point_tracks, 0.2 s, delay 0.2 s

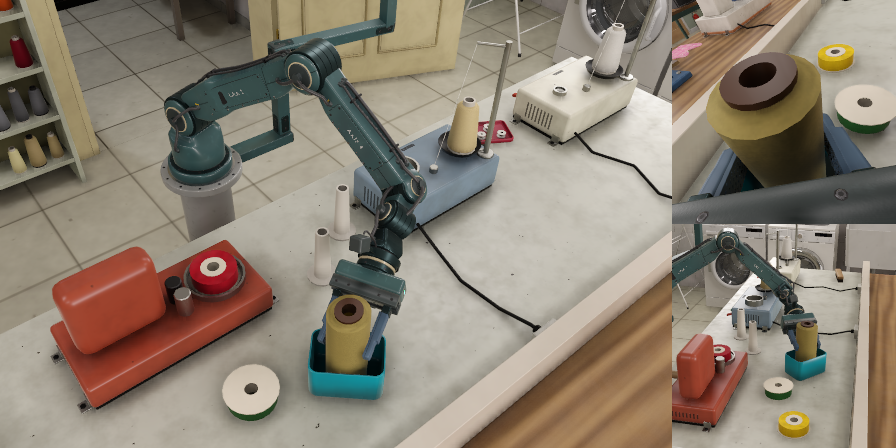R 15 182 962, -38 86 -35, -91 -29 29, 63. Camera 896, 1 -73 -69
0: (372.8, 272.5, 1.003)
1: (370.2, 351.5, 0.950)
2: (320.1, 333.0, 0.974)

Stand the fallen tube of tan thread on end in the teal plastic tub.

0: (372.0, 273.2, 1.005)
1: (382.5, 356.6, 0.946)
2: (308.2, 329.7, 0.980)
